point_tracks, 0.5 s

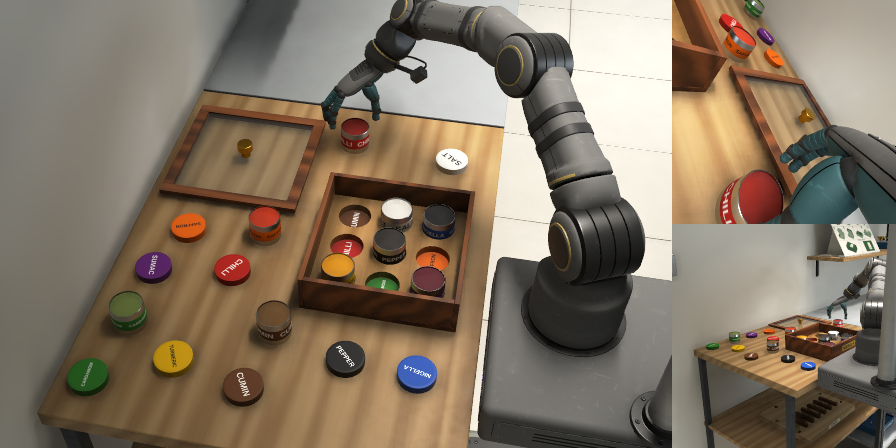R 32 -191 1586, 1 70 72, -97 17 -16, 68, tips 13 -1 105, 18 79 106, 3 79 106. Base. Camera 1887, -1 -70 -72
0: (353.1, 62.7, 1.500)
1: (376.3, 113.8, 1.593)
2: (329.0, 121.4, 1.579)
3: (0.013, -0.001, 0.105)
4: (0.018, 0.079, 0.106)
5: (0.003, 0.079, 0.106)
base: (0.000, 0.000, 0.000)

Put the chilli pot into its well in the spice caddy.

0: (353.2, 73.4, 1.517)
1: (373.5, 123.6, 1.609)
2: (331.8, 130.5, 1.597)
3: (0.013, 0.004, 0.105)
4: (0.018, 0.075, 0.106)
5: (0.003, 0.074, 0.106)
